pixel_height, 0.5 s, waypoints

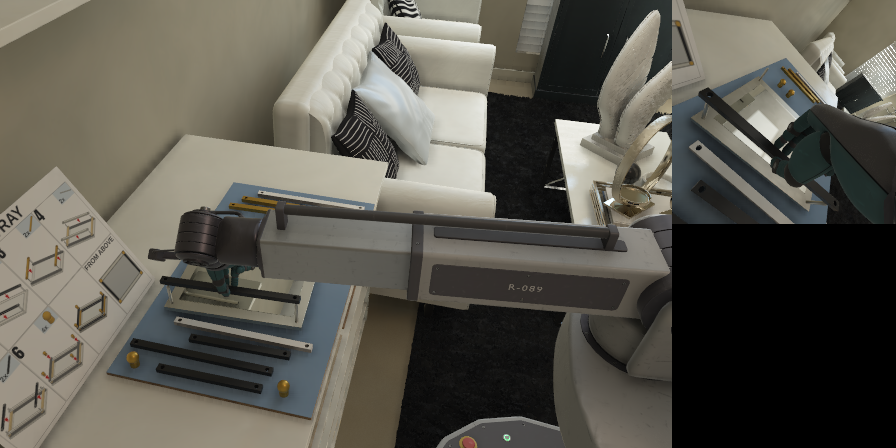R -188 746 737, 4 100 -4, 12 4 99, 11, tips 16 34 122, 24 60 122, 6 59 122, -8 29 69, -17 31 61. Base. Camera 839, 1 63 78, 100 -2 0

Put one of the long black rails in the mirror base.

R228285090500499500489t500507498i500497499m500497500r500500498l501500502 B500500500
